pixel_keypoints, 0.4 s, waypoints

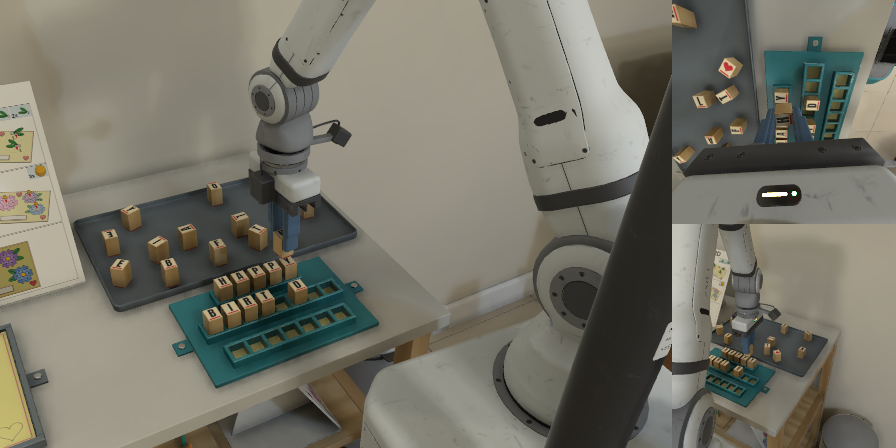R -75 18 985, -4 82 57, 60 48 -64, 23. Base. Camera 670, 5 -82 -57

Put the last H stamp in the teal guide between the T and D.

R445464460439563460450583464 B500500500
